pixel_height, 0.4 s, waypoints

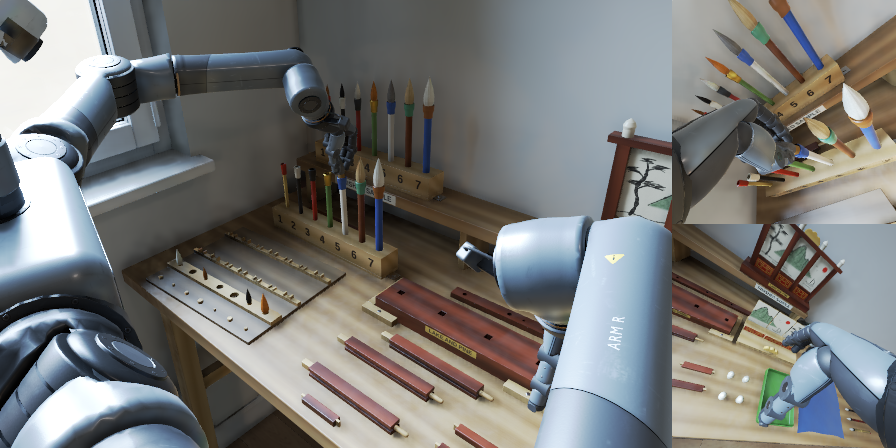R 240 449 438, 0 100 0, 87 0 50, 96, tips 17 -13 122, 29 106 123, 6 107 125, -18 107 121. L -14 484 1116, -8 99 8, -56 2 -83, 9, tips 16 -34 124, 25 -60 125, 6 -58 125, -14 -43 56. Base. Camera 711, -2 49 87, 100 5 0

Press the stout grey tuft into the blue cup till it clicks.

R577376262t500500500 L341165226511501516491t503483494i499511496m500507497r500500500 B500500500
